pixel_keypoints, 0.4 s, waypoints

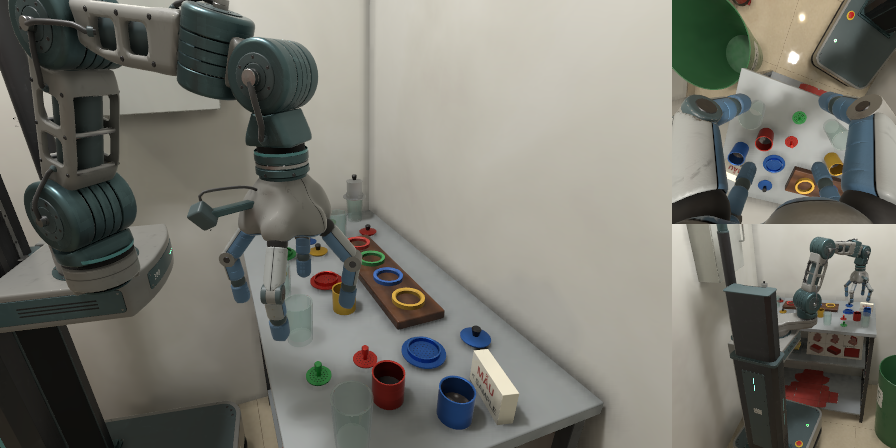R -55 90 471, 3 92 39, 12 -39 91, 115, tips 0 -65 158, 68 0 158, 0 68 158, -68 0 158. Camera 486, -3 -92 -39

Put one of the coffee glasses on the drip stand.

R496570490484734533513654456t500518500i482500500m500482500r518500500
